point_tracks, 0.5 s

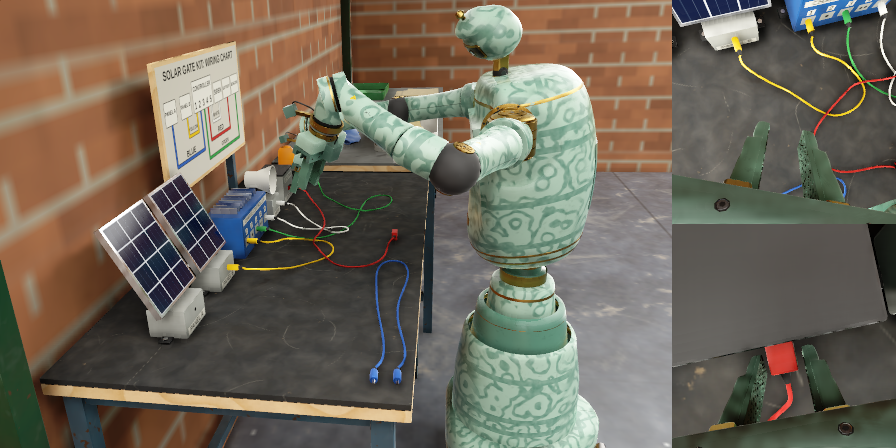R -131 -119 1932, -30 86 40, 17 -36 92, 34. L -60 -93 1306, -28 78 56, 61 -31 73, 28. Base. Camera 1465, -4 -93 -36
0: (304.9, 151.6, 1.884)
1: (292.3, 188.4, 1.907)
2: (296.1, 183.2, 1.956)
10: (322.3, 132.1, 1.239)
11: (314.4, 177.1, 1.324)
12: (300.1, 182.8, 1.289)
base: (0.000, 0.000, 0.000)

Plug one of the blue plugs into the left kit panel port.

0: (314.3, 128.9, 1.878)
1: (301.6, 166.3, 1.897)
2: (304.0, 161.7, 1.947)
